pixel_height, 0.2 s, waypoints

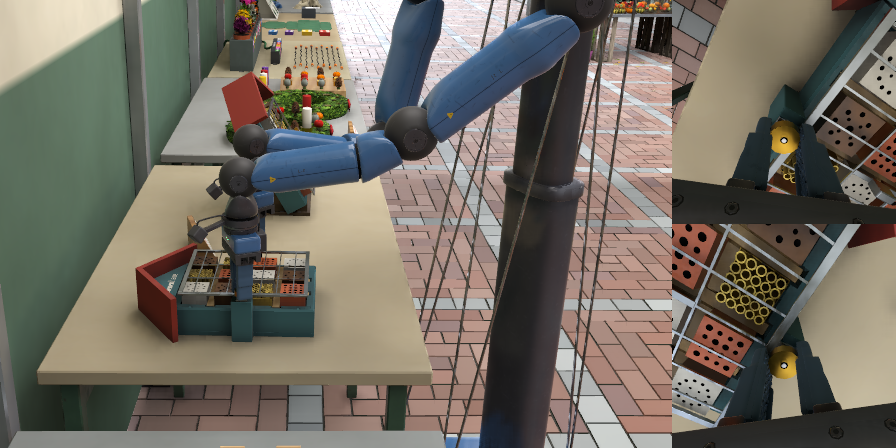R -165 689 1650, 0 100 0, -69 0 72, 25. L -163 689 1412, 0 100 0, -39 0 92, 25. Base. Camera 797, 1 36 93, 100 -2 0

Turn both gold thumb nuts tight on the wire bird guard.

R251241107500500500515 L241289108500500500515 B500500500
